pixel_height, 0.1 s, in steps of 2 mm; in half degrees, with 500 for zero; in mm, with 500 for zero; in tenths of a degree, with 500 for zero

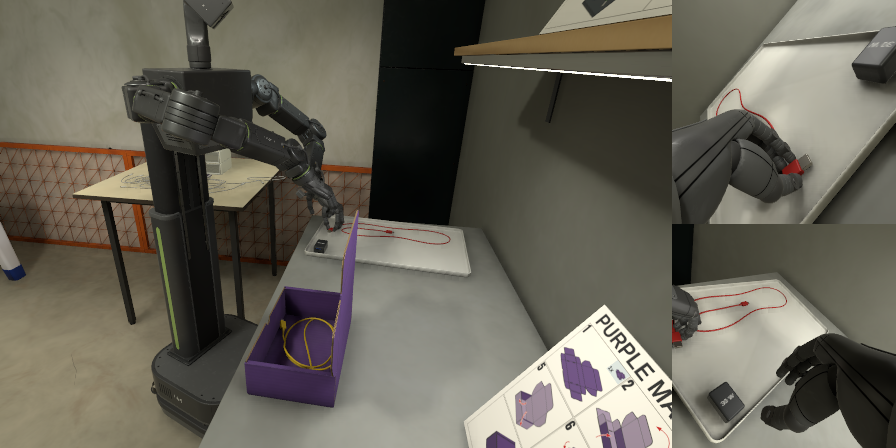R -33 418 1042, -5 99 14, 100 3 9, 34, tips 13 16 105, 18 63 105, 3 63 105, -10 63 102, -23 65 92. L 5 555 1230, 3 100 -3, -90 4 43, 12, tips 13 -25 104, 17 -49 105, 4 -50 105, -10 -44 102, -23 -45 92. Base. Camera 1392, 1 40 92, 100 -3 0

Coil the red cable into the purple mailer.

R319210487t500500500i500500500m500499500r500500500l500500500 L331228416500495499501t500500499i500495499m500495500r499490500l500492500 B500500500
